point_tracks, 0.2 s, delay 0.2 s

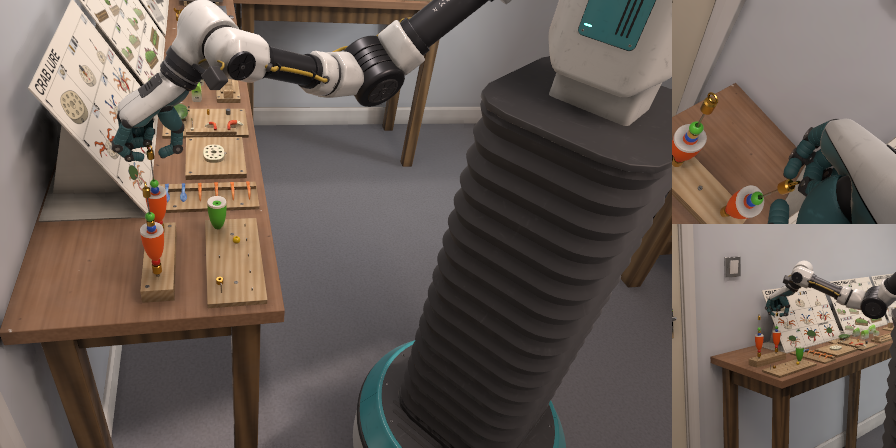R -294 -102 898, -9 78 62, -90 20 -38, 11, tips 18 29 106, 18 65 108, 6 44 73, -10 41 62, -22 39 58. Base. Camera 691, 10 -78 -62
0: (142.0, 89.6, 0.824)
1: (160.7, 157.6, 0.904)
2: (141.0, 160.5, 0.892)
3: (0.018, 0.029, 0.106)
4: (0.018, 0.065, 0.108)
5: (0.006, 0.044, 0.073)
6: (-0.010, 0.041, 0.062)
7: (-0.022, 0.039, 0.058)
base: (0.000, 0.000, 0.000)

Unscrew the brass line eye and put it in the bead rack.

0: (143.6, 90.8, 0.823)
1: (160.2, 163.0, 0.894)
2: (145.1, 157.0, 0.903)
3: (0.018, 0.028, 0.106)
4: (0.018, 0.065, 0.107)
5: (0.006, 0.044, 0.074)
6: (-0.010, 0.041, 0.065)
7: (-0.022, 0.039, 0.059)
